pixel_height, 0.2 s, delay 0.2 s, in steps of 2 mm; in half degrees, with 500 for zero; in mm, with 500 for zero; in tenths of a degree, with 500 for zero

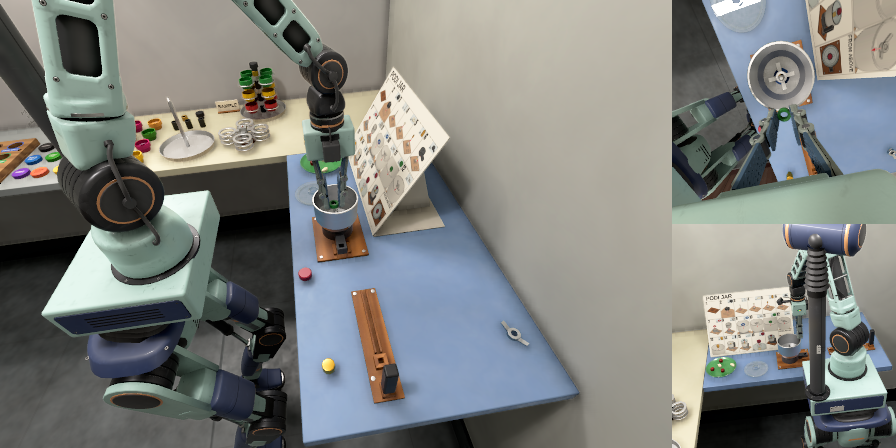R -30 467 559, 1 100 0, 99 -1 14, 22. Base. Camera 1435, -4 70 71, 100 5 0

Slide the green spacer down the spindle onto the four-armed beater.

R333184481501500500496 B500500500
